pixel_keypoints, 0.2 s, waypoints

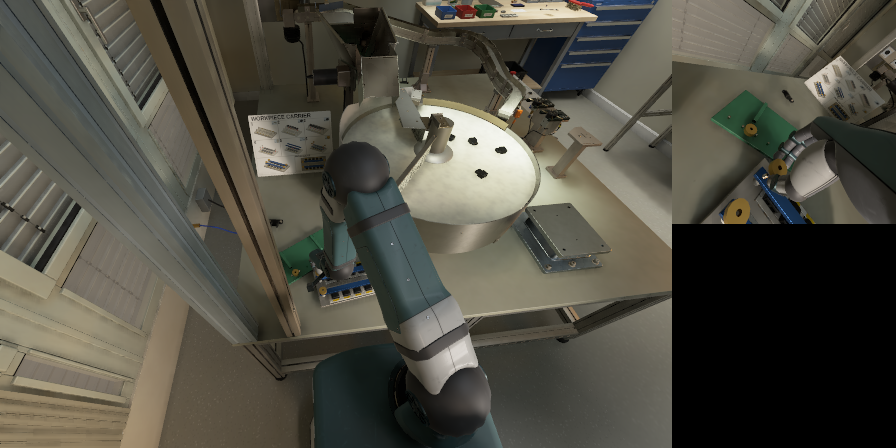R -58 164 937, -1 62 79, -45 -70 55, 18, tips 15 31 124, 24 64 125, 6 64 125. Base. Camera 919, 0 -62 -79

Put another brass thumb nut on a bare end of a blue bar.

R481543505484574509481567500t501511497i499495499m500494498 B500500500
